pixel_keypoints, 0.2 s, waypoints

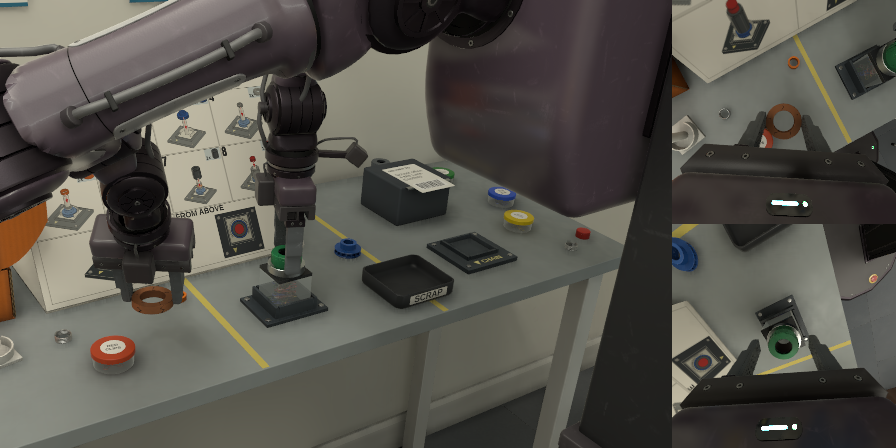R -68 38 1104, -7 90 43, 24 43 -87, 70. L -229 84 997, -7 64 76, 100 5 5, 51. Base. Camera 594, 7 -90 -42

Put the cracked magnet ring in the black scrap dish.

R455405494446506495458550494 L307494495342588495292585495 B499499501
